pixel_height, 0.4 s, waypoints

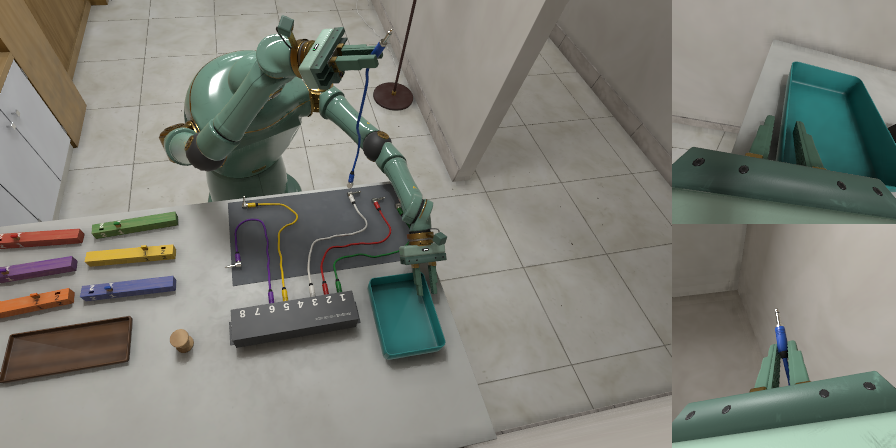R 88 402 600, 83 -37 -41, -38 16 -91, 12. L 296 935 403, 14 50 -86, -99 -1 -16, 28. Camera 970, 5 84 54, 100 -6 0

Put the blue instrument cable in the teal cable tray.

R372056569500500500488 L426289036500500500472
